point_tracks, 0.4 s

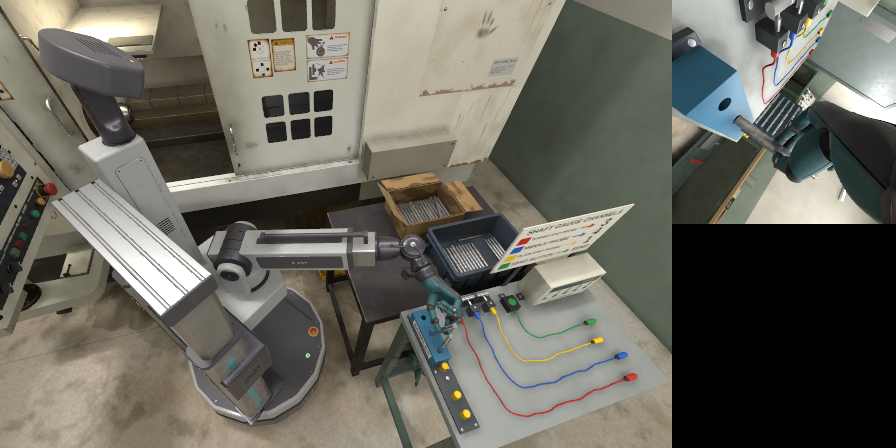R 285 279 846, -20 88 -44, 97 24 3, 8, tips 15 37 121, 24 60 122, 6 60 123, -8 29 65, -17 31 56. Base. Camera 1020, 3 -65 -76
0: (443.9, 284.2, 0.899)
1: (436.6, 326.2, 0.846)
2: (446.8, 328.6, 0.847)
3: (0.015, 0.037, 0.121)
4: (0.024, 0.060, 0.122)
5: (0.006, 0.060, 0.123)
6: (-0.008, 0.029, 0.065)
7: (-0.017, 0.031, 0.056)
base: (0.000, 0.000, 0.000)

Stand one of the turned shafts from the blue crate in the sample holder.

0: (442.5, 284.2, 0.906)
1: (437.8, 326.0, 0.849)
2: (445.0, 327.6, 0.849)
3: (0.016, 0.056, 0.113)
4: (0.023, 0.052, 0.120)
5: (0.005, 0.047, 0.117)
6: (-0.008, 0.029, 0.063)
7: (-0.017, 0.031, 0.057)
base: (0.000, 0.000, 0.001)
